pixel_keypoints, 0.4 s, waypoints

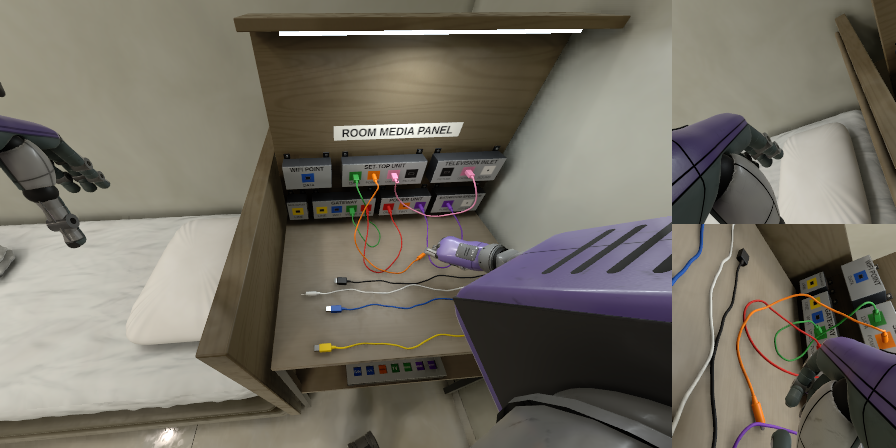R 293 95 612, 17 22 96, -89 -37 24, 14, tips 17 27 106, 17 67 108, 6 44 74, -10 40 66. L -321 -23 287, 0 70 72, 45 64 -62, 96, tips 15 12 123, 21 -106 124, 4 -106 125, -13 -107 122. Base. Head -27 46. Camera 1377, 0 -70 -72

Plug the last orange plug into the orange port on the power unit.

R625526527618553502606537518t500500500i500500500m500500500r500500500 L147322501 B500500500
